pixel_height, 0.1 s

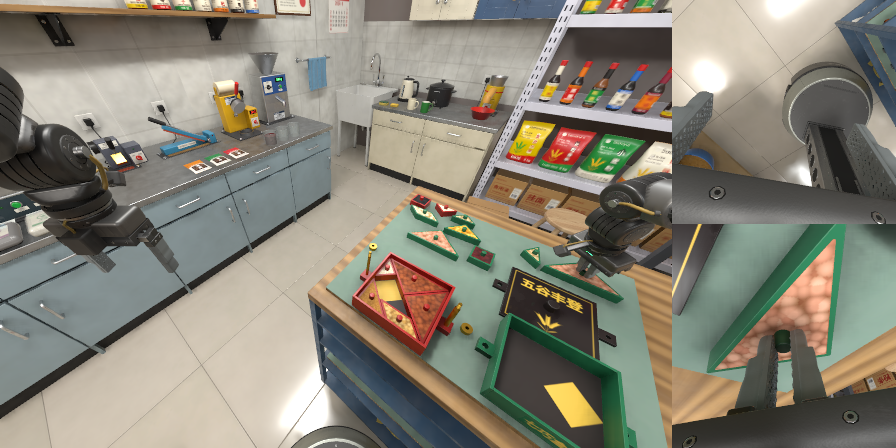R 702 515 385, 40 91 7, -17 0 98, 12. L -364 329 260, 0 100 0, 100 0 0, 110. Base. Camera 572, 0 66 75, 100 0 0

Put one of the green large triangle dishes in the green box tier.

R589267072500500500488 L137264243 B500500500
